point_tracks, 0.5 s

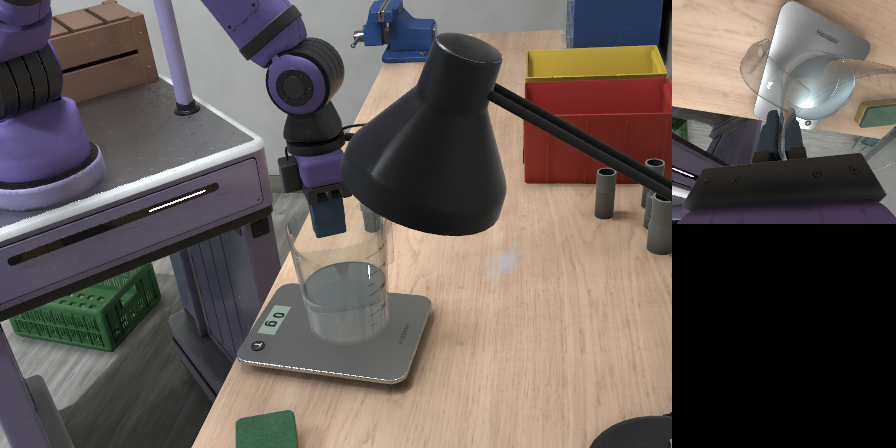R -9 -1 961, 14 89 44, 21 41 -89, 7. Camera 623, -12 -86 -50
0: (313.4, 131.8, 0.908)
1: (325.4, 217.5, 0.973)
2: (329.8, 226.3, 0.949)

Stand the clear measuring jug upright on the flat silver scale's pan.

0: (313.8, 134.6, 0.912)
1: (326.3, 221.7, 0.972)
2: (329.5, 228.0, 0.954)
